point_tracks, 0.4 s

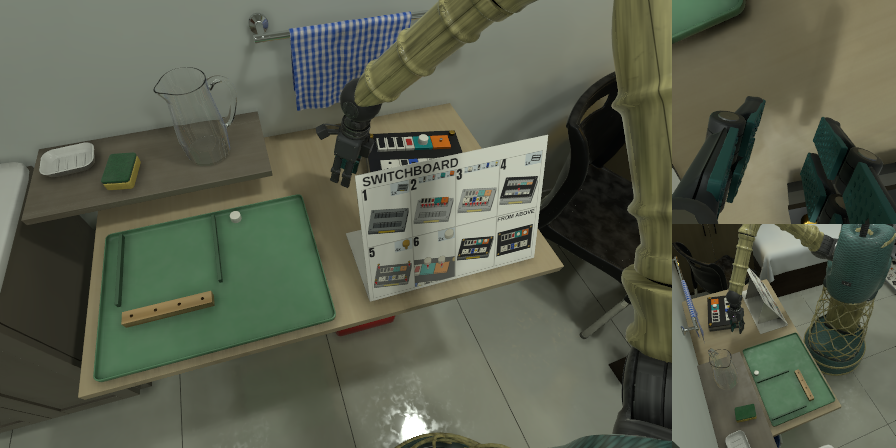R 22 -134 960, -13 52 84, 40 -75 52, 41. Base. Camera 800, 0 -57 -82
0: (351.4, 137.6, 0.859)
1: (339.0, 179.1, 0.944)
2: (348.3, 163.0, 0.976)
base: (0.000, 0.000, 0.000)

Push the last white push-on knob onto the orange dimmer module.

0: (313.7, 158.9, 0.837)
1: (300.8, 195.4, 0.928)
2: (316.4, 180.8, 0.955)
